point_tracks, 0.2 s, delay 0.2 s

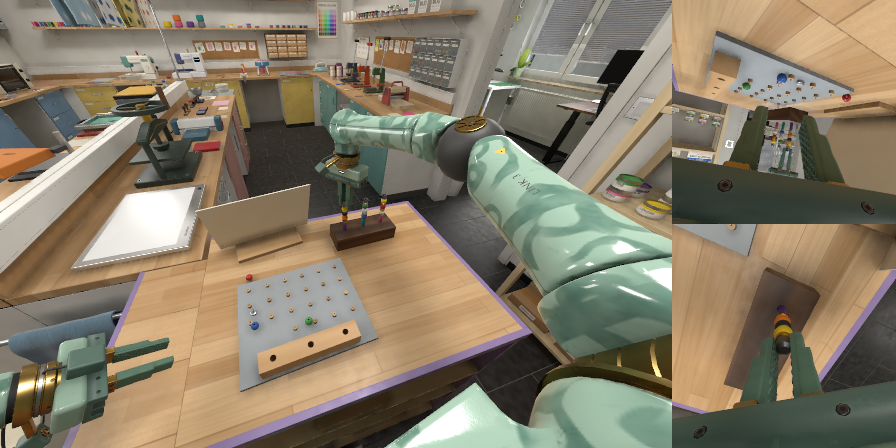R 28 -69 674, 0 76 65, -82 -38 43, 13. L -312 234 403, 63 9 77, -64 -50 58, 30. Base. Head -25 41. Camera 552, 0 -76 -65
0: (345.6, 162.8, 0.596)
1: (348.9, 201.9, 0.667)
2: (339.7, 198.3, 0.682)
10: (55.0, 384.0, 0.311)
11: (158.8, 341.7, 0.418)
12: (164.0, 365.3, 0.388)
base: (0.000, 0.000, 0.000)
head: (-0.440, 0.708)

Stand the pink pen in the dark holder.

0: (345.9, 148.1, 0.570)
1: (347.4, 189.7, 0.644)
2: (341.6, 187.5, 0.653)
10: (54.9, 384.0, 0.311)
11: (158.7, 341.7, 0.418)
12: (164.0, 365.3, 0.388)
